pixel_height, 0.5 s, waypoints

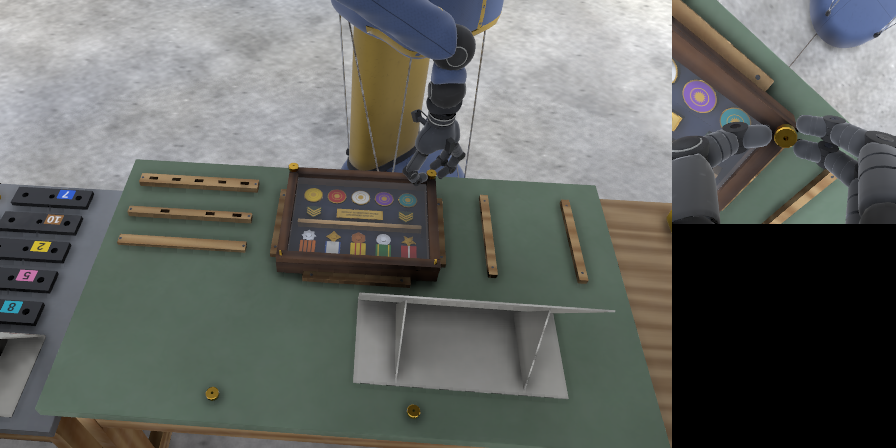R 240 1034 990, 0 100 1, 84 -1 55, 24, tips 0 -25 158, 15 22 160, -15 22 160. Base. Camera 1094, 1 78 63, 100 -1 0

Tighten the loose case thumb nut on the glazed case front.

R429176060500393499499t500500500i500500500 B500500500
